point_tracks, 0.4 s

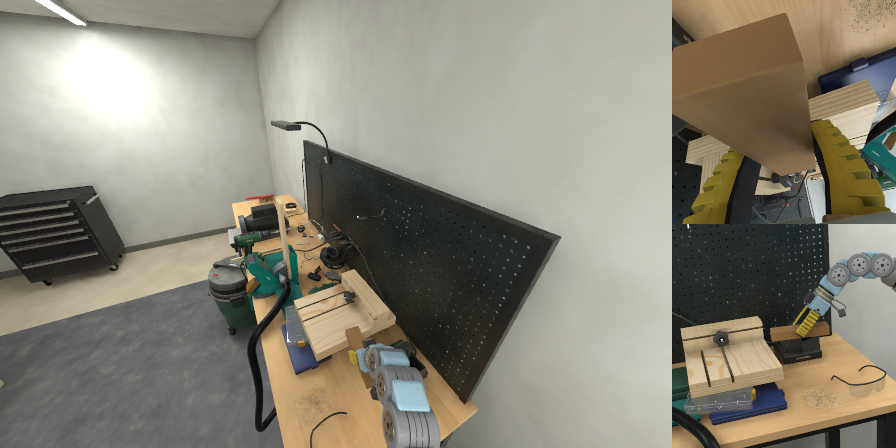R 86 430 753, -19 39 90, -95 14 -27, 48. Base. Camera 1812, 0 -88 -47
0: (372.8, 356.5, 0.644)
1: (369.7, 348.2, 0.762)
2: (351.0, 354.1, 0.744)
base: (0.000, 0.000, 0.000)

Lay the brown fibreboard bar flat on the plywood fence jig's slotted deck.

0: (372.9, 356.3, 0.644)
1: (367.3, 348.8, 0.759)
2: (353.5, 353.2, 0.746)
base: (0.026, -0.011, 0.052)
